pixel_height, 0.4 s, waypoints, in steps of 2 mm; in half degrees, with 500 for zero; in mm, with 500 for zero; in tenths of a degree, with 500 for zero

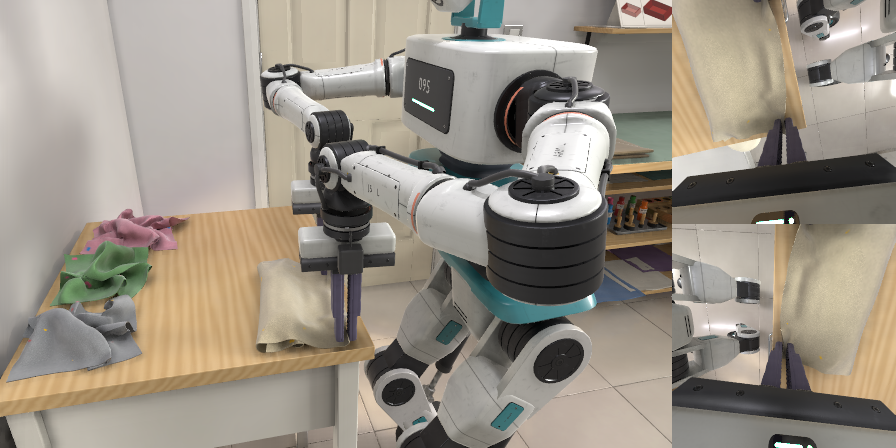R -11 451 804, 0 100 0, -99 0 -13, 8. L 16 450 606, 0 100 0, 99 0 14, 8. Base. Camera 1270, 0 41 91, 100 0 0

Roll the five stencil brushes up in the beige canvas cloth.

R335261414500500500504 L353324414500500500505 B500500500
